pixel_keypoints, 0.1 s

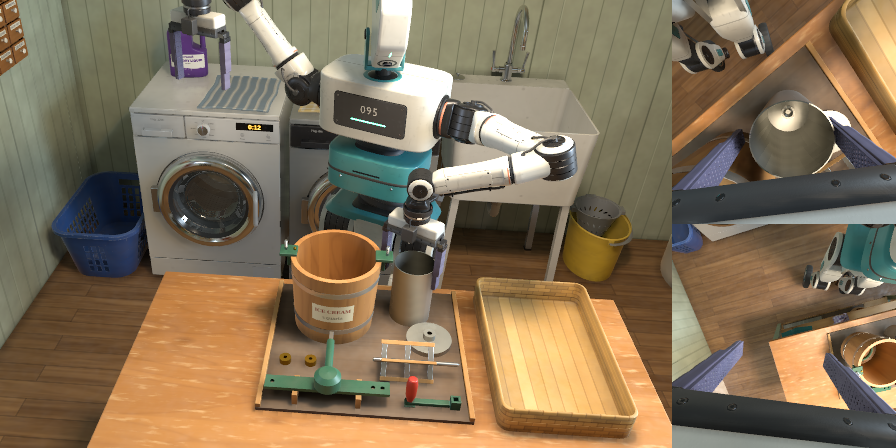R -334 -363 1648, -4 84 55, 90 27 -35, 128. L 186 125 1658, -4 84 55, 84 32 -44, 128. Base. Camera 1139, 4 -84 -55

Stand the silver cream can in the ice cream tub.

R363211500 L580515498602591498550558498 B500500500
